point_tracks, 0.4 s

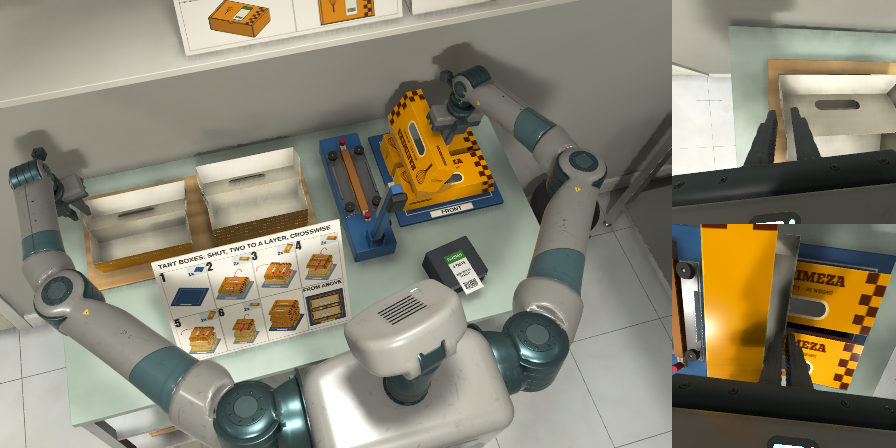R 269 -197 1769, -18 49 85, 94 -15 29, 6. L -635 -28 1661, 3 26 97, 91 -40 8, 22. Base. Camera 1578, 3 -48 -88
0: (451.5, 120.0, 1.667)
1: (432.1, 149.0, 1.765)
2: (441.1, 147.7, 1.773)
10: (58.4, 197.3, 1.545)
11: (87.0, 208.2, 1.662)
12: (71.1, 215.0, 1.659)
base: (0.000, 0.000, 0.000)

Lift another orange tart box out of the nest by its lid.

0: (453.6, 120.5, 1.668)
1: (432.8, 149.6, 1.765)
2: (444.3, 148.0, 1.775)
10: (58.5, 197.7, 1.546)
11: (82.7, 210.4, 1.663)
12: (75.2, 213.7, 1.661)
